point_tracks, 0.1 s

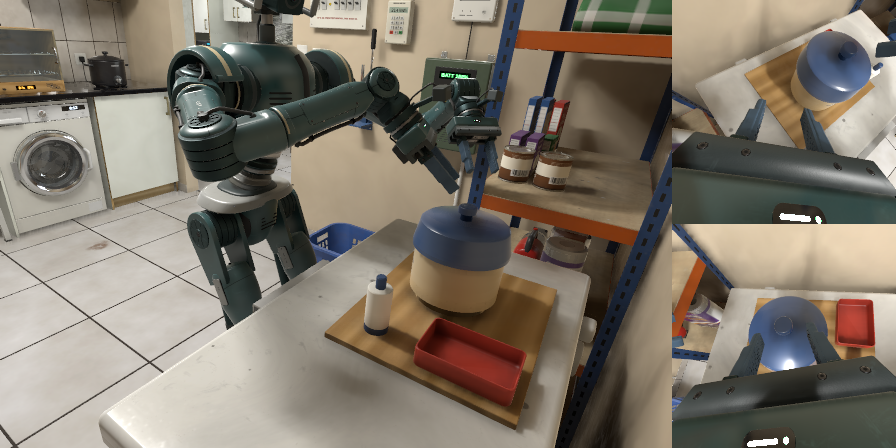R 209 -79 742, 66 75 12, -27 38 -88, 60. L 328 -128 921, 9 93 -35, -98 2 -19, 50. Base. Camera 1325, 6 -91 -41
0: (408.2, 128.1, 0.728)
1: (450.7, 173.2, 0.777)
2: (449.6, 185.8, 0.707)
10: (470.0, 121.1, 0.964)
11: (466.5, 165.9, 0.915)
12: (494.9, 166.1, 0.928)
base: (0.000, 0.000, 0.000)

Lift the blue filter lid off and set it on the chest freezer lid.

0: (410.2, 131.7, 0.729)
1: (452.5, 176.9, 0.776)
2: (451.7, 188.9, 0.711)
